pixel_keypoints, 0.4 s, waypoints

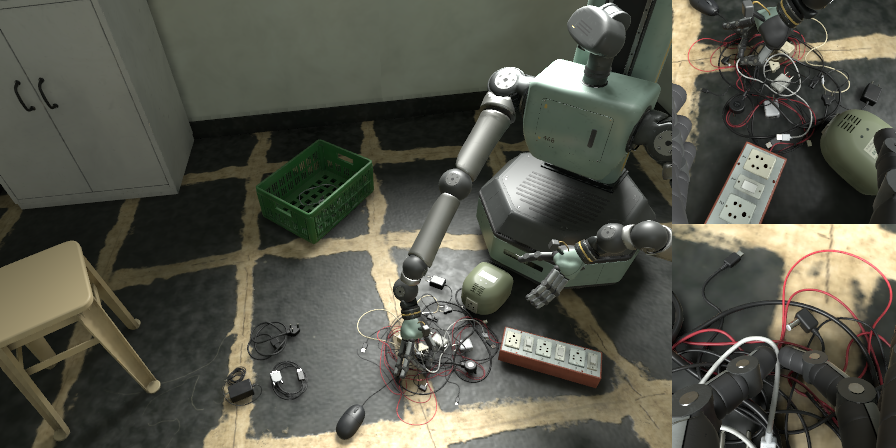R 264 426 1495, 22 97 -6, -93 19 -32, 0, tips 0 -15 145, 23 84 143, 0 3 147, -23 84 143. L 532 150 1362, -70 49 52, 5 -69 72, 126, tips 0 76 145, 23 -74 147, 0 -74 147, -23 -74 147. Camera 1405, -9 -72 -69

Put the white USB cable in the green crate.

R577651500587708499584710501t500509497i500505497m500488494r500505497 L732550500
